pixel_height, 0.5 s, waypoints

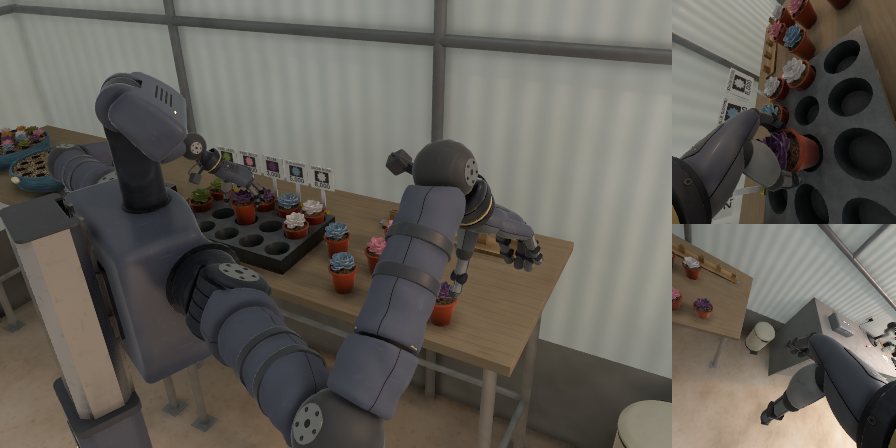R 183 486 702, 0 100 0, 80 0 59, 96, tips 15 -12 123, 21 106 124, 4 106 125, -13 107 122, -28 104 102. L -308 772 1524, 1 96 28, -100 0 4, 62, tips 15 -7 124, 24 -83 125, 7 -85 125, -10 -43 56, -22 -42 50. Base. Camera 875, -3 49 87, 100 6 0

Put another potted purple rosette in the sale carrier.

R484272389t500500500 L244212068500500500486t500497500i500502500m500502500r500500500l501501501 B500500500
